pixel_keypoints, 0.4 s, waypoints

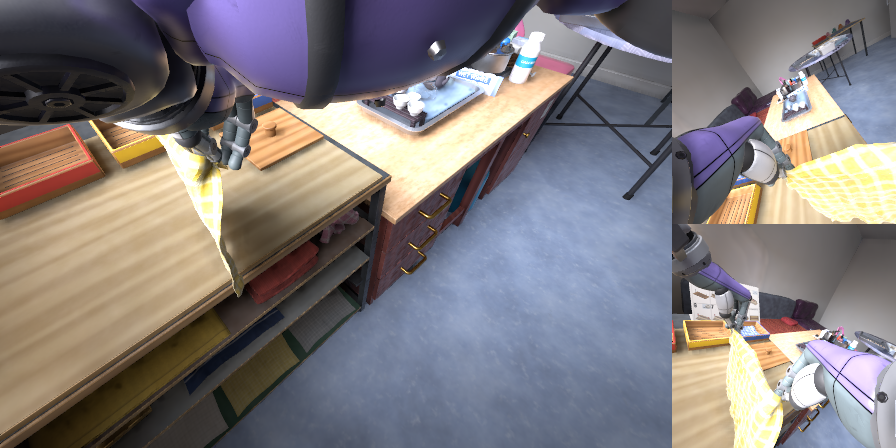R -132 -73 300, -23 47 85, 21 -83 51, 0, tips 10 51 121, 21 45 124, 1 55 128, -13 47 121. L -259 -177 387, 13 56 82, -50 75 -43, 0, tips 10 -49 122, 22 -48 125, 1 -53 127, -12 -46 122. Base. Head 0 50. Camera 436, 0 -64 -77

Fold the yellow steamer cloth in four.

R274179323325402389336379392t511533478i497478487m504481490r500501500 L161119387261297419274284420t511464477i496524487m504516491 B500500500 E500500
